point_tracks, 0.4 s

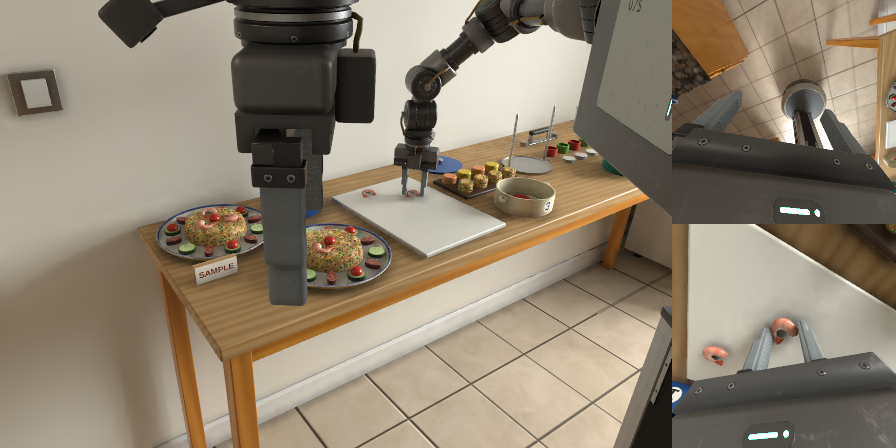R 209 -91 1412, -1 89 46, 96 14 -25, 37. L -24 5 343, -1 89 46, 5 -46 89, 110. Camera 604, 1 -89 -46
0: (416.3, 146.8, 1.357)
1: (402.2, 188.0, 1.420)
2: (423.2, 190.7, 1.405)
10: (293.2, 37.1, 0.287)
11: (308.2, 189.8, 0.400)
12: (285.7, 287.3, 0.285)

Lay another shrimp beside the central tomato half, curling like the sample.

0: (410.0, 137.7, 1.305)
1: (396.7, 180.3, 1.372)
2: (417.0, 184.1, 1.350)
10: (293.3, 37.1, 0.287)
11: (308.4, 189.8, 0.400)
12: (285.9, 287.5, 0.285)
